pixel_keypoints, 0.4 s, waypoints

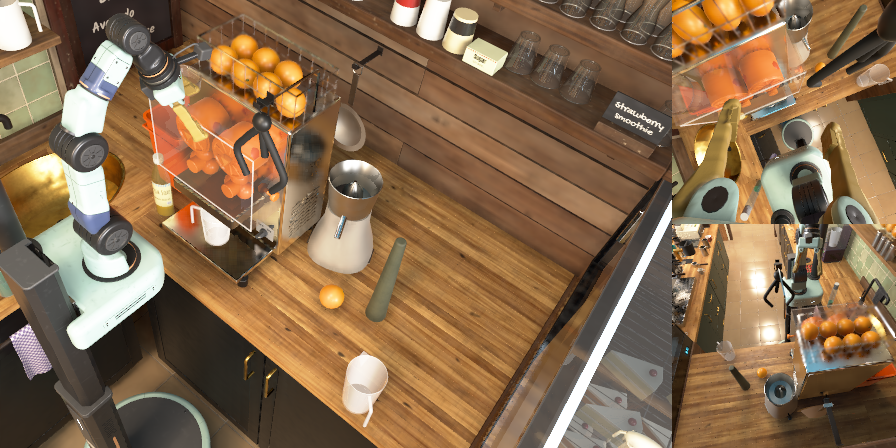R -275 -218 1108, 25 38 89, 25 86 -43, 100. Camera 2264, 13 -64 -76

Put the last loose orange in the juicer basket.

R346350481377383481366454464
